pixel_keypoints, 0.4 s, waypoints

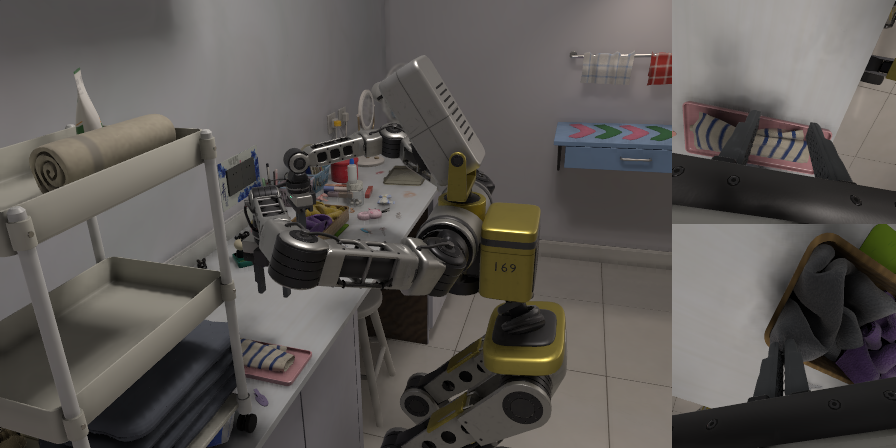R -98 18 1688, 5 93 37, -32 -34 89, 4. L -137 144 1296, 5 92 38, 93 10 -36, 52. Base. Camera 1492, -6 -93 -37

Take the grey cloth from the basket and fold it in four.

R458423497462484500461482495 L433522500 B500500500
